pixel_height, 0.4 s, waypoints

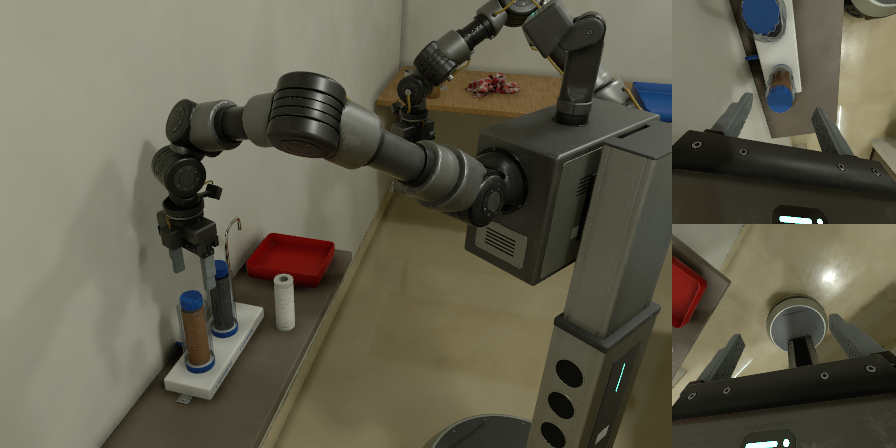R 194 620 1408, 0 100 0, 79 0 62, 110. L -260 612 898, 0 100 1, 77 0 -64, 78. Base. Camera 854, 0 49 87, 100 0 0

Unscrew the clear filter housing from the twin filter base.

R409166233 L189277241499508500501 B500500500
